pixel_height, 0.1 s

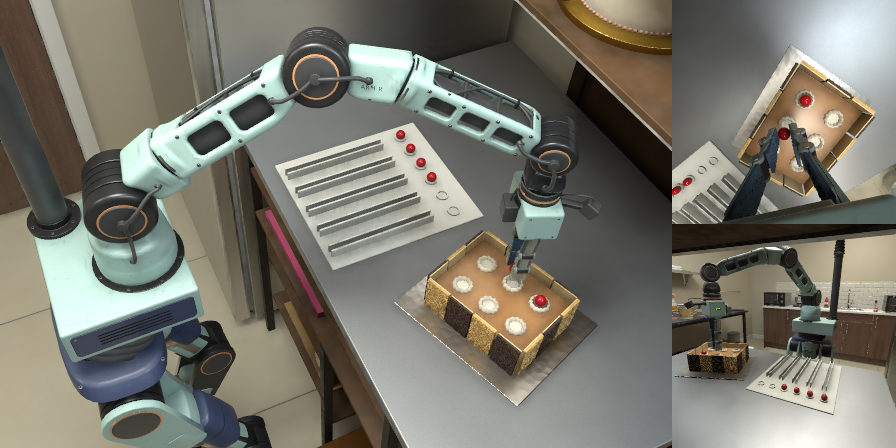R 315 1024 772, 1 100 1, 3 1 -100, 21. Base. Camera 1140, 0 77 64, 100 -1 0

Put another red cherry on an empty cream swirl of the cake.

R518266115499501500499 B500500500
